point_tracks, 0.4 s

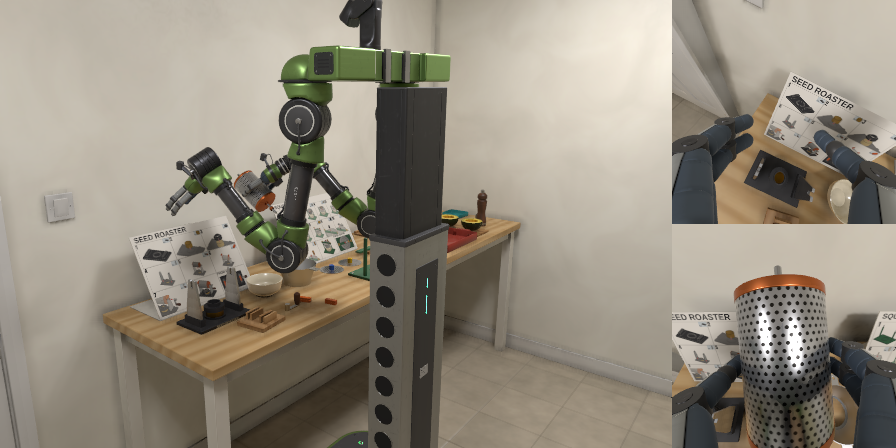R -296 -122 1995, -63 48 61, 57 -25 78, 83, tips 0 -49 145, 12 52 147, -12 51 147. L -491 -60 1715, -63 61 48, 32 -36 88, 66, tips 0 42 145, 12 -41 147, -12 -41 146. Base. Camera 1560, 0 -97 -24
0: (272.7, 172.1, 1.922)
1: (244.4, 192.5, 1.955)
2: (263.8, 187.0, 2.036)
3: (0.000, -0.049, 0.145)
4: (0.012, 0.052, 0.147)
5: (-0.012, 0.051, 0.147)
10: (198.5, 179.2, 1.657)
11: (186.6, 199.5, 1.753)
12: (171.0, 208.4, 1.677)
13: (0.000, 0.042, 0.145)
14: (0.012, -0.041, 0.147)
15: (-0.012, -0.041, 0.146)
base: (0.000, 0.000, 0.000)

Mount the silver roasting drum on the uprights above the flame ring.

0: (258.9, 192.1, 1.857)
1: (232.3, 216.3, 1.881)
2: (241.9, 204.0, 1.955)
3: (0.000, -0.026, 0.143)
4: (0.012, 0.031, 0.146)
5: (-0.012, 0.030, 0.146)
10: (198.5, 179.2, 1.657)
11: (186.6, 199.5, 1.752)
12: (171.0, 208.5, 1.677)
